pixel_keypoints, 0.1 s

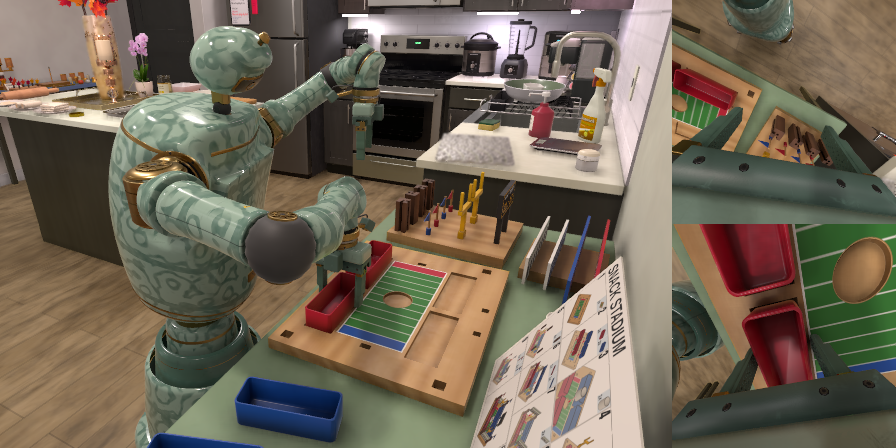R 9 147 947, -1 92 38, 89 18 -42, 71. L 74 -195 1191, 0 91 41, 21 -40 89, 110. Base. Camera 566, 0 -91 -41

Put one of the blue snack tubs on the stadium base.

R504508488484581488523596488 L528316500 B500500500
